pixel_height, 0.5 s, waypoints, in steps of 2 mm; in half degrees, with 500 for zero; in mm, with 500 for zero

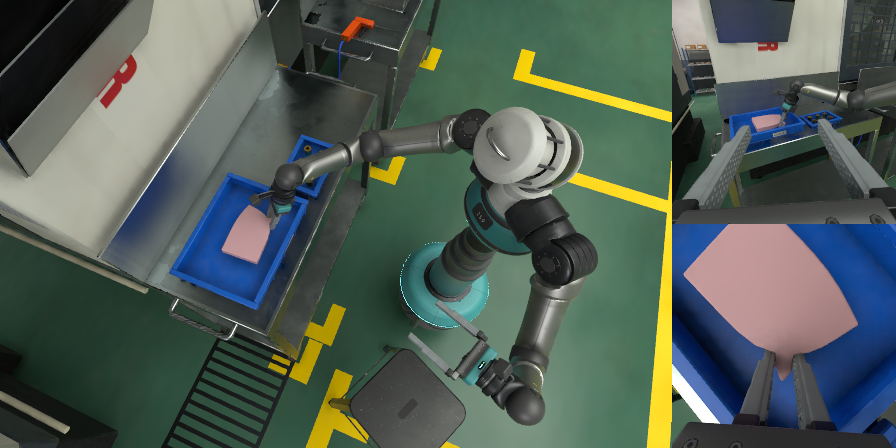R -224 1106 497, -36 92 -15, -39 0 92, 19. L 173 845 149, -72 7 69, 69 -5 72, 80. Camera 1983, -2 91 40, 100 2 0

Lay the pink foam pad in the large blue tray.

R270221439500500500540
